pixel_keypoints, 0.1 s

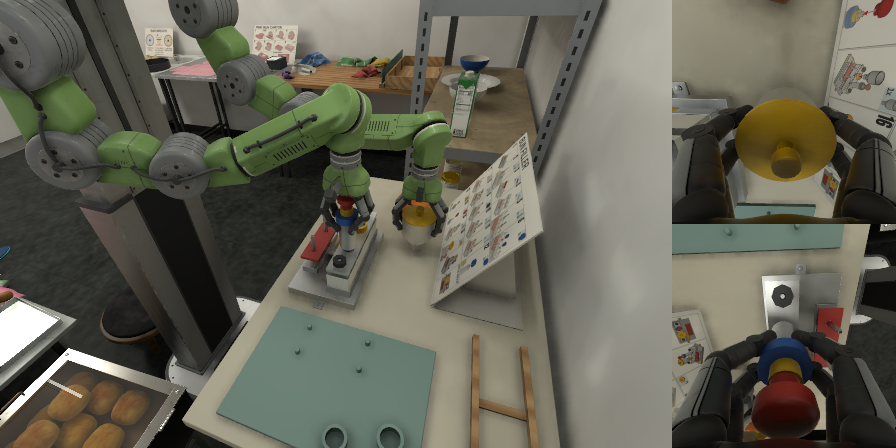R 26 -1 738, 4 78 62, -93 -19 31, 15, tips 19 -15 145, 18 16 145, -18 17 146, -18 -16 145. L 214 2 872, 4 79 62, 93 19 -30, 70, tips 19 45 146, 18 -41 146, -18 -41 146, -18 45 146. Camera 633, -5 -78 -62

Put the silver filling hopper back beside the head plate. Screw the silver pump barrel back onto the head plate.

R509433507515503510506501503t500513494i501481492m501477489r501521491 L585441499594503502566495497t500484498i500525495m500526495r500471495
